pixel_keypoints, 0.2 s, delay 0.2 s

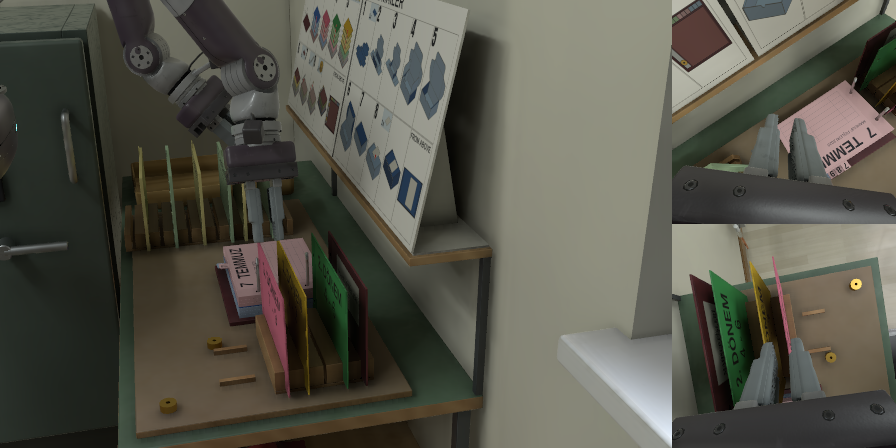R -94 13 1113, 11 99 0, -97 11 -22, 17. L -146 -136 1365, 74 64 21, -39 66 -65, 15. Base. Camera 1391, -2 -93 -37

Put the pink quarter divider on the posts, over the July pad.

R425419501 L360309500 B500500500
